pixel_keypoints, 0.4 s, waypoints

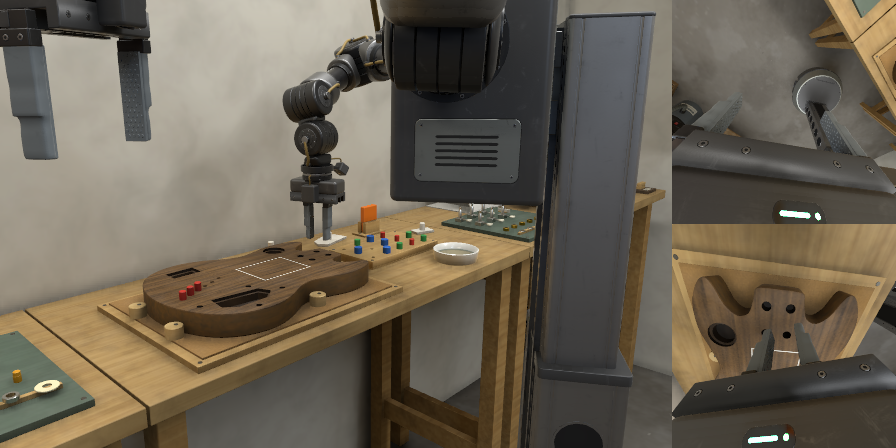R -39 21 1289, 1 97 24, 90 9 -42, 29. L -187 -70 456, 1 97 24, 23 -24 94, 110. Base. Camera 443, -1 -97 -24

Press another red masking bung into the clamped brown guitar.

R529420579521493577539496578 L242128500305354500200377500 B500500500
